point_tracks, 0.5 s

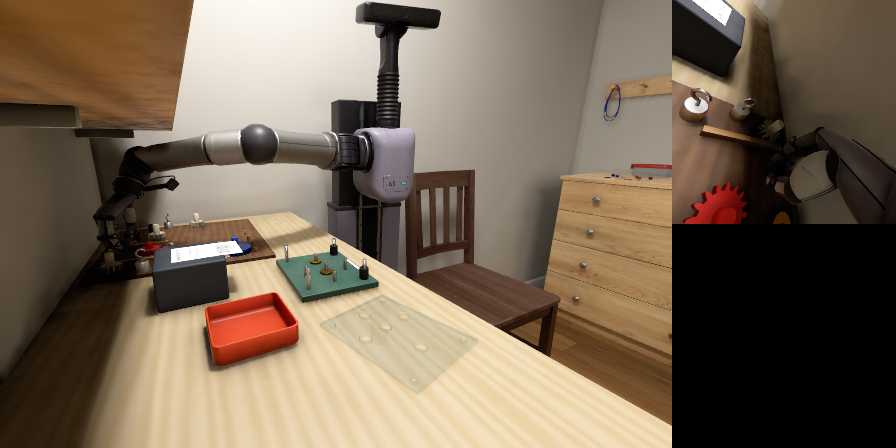R -477 44 692, 0 97 25, -25 24 -94, 11, tips 12 27 104, 20 51 105, 5 50 105, -8 36 47. Base. Camera 1043, 0 -97 -25
0: (111.0, 189.2, 0.662)
1: (126.8, 240.8, 0.706)
2: (114.5, 244.9, 0.677)
3: (0.012, 0.027, 0.104)
4: (0.020, 0.051, 0.105)
5: (0.005, 0.050, 0.105)
6: (-0.008, 0.036, 0.047)
base: (0.000, 0.000, 0.000)

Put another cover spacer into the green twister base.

0: (175.9, 174.3, 0.674)
1: (184.7, 226.5, 0.714)
2: (180.9, 228.8, 0.695)
3: (0.013, 0.037, 0.101)
4: (0.019, 0.046, 0.103)
5: (0.005, 0.046, 0.103)
